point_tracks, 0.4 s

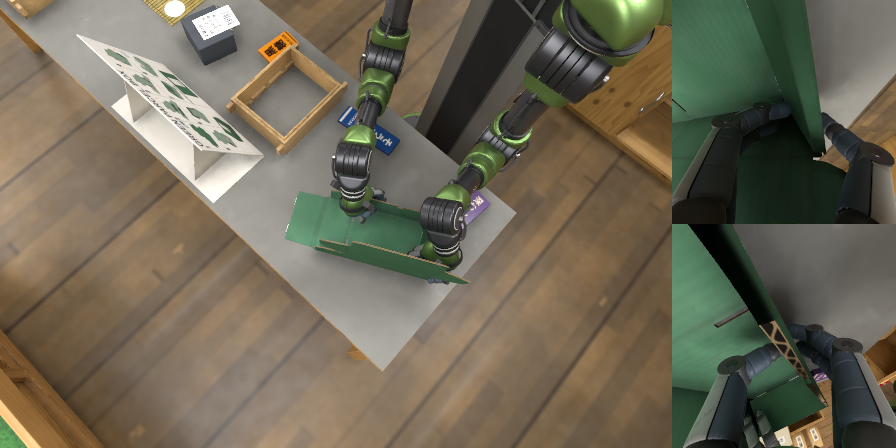R 100 -37 1214, 43 20 88, 50 -87 -4, 0, tips 0 2 140, 12 11 144, -12 19 147. L 210 115 1148, -30 39 87, 77 64 -2, 33, tips 0 43 144, 12 -2 139, -12 -13 143. Base. Camera 1167, 5 -28 -96
0: (354.9, 197.7, 1.108)
1: (370.4, 212.3, 1.214)
2: (374.2, 205.8, 1.214)
3: (0.000, 0.002, 0.140)
4: (0.012, 0.011, 0.144)
5: (-0.012, 0.019, 0.147)
10: (441.8, 252.4, 1.044)
11: (425.9, 274.8, 1.148)
12: (409.8, 261.6, 1.148)
13: (0.000, 0.043, 0.144)
14: (0.012, -0.002, 0.139)
15: (-0.012, -0.013, 0.143)
base: (0.000, 0.000, 0.000)

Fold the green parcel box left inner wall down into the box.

0: (357.3, 199.3, 1.107)
1: (372.9, 214.3, 1.212)
2: (376.7, 207.9, 1.211)
3: (0.000, 0.021, 0.127)
4: (0.012, -0.008, 0.135)
5: (-0.012, -0.009, 0.134)
10: (450.3, 260.8, 1.060)
11: (421.4, 272.2, 1.165)
12: (411.7, 263.9, 1.155)
13: (0.000, 0.001, 0.132)
14: (0.012, 0.001, 0.138)
15: (-0.012, 0.006, 0.136)
